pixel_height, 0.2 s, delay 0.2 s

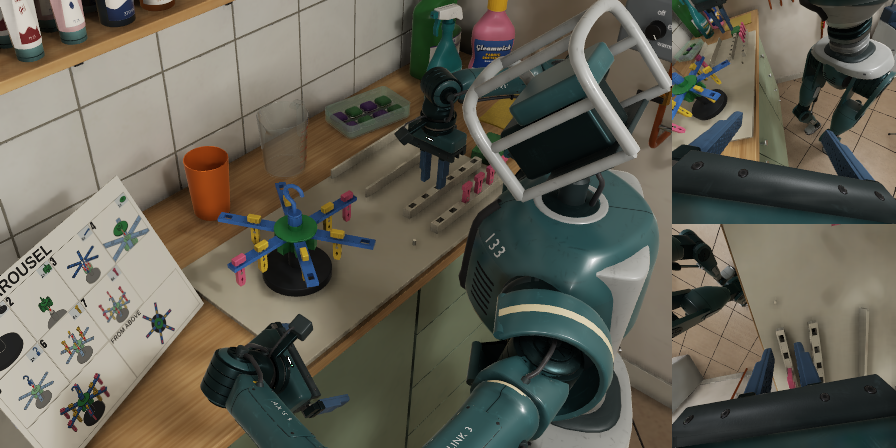R 193 942 1304, 1 100 -1, -73 1 68, 29. L -27 906 782, 53 59 61, 48 38 -79, 110. Base. Camera 1091, 0 63 78, 100 0 0

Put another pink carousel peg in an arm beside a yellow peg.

R464169122501500500500 L319365185 B500500500
